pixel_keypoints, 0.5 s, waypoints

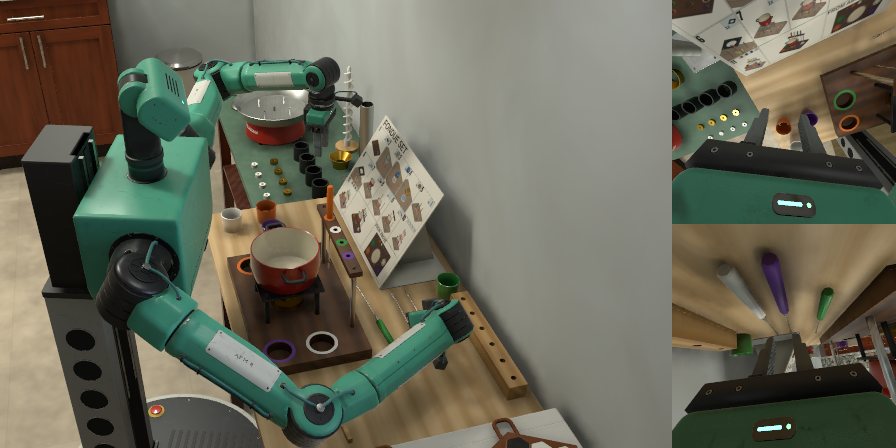R 195 218 1841, -21 8 97, -97 14 -22, 25. L -39 -204 2098, -2 82 58, -29 55 -78, 44. Base. Camera 1309, 2 -81 -58

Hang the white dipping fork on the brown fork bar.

R617647494606642494588647494 L485323500481392500488376500 B500500500
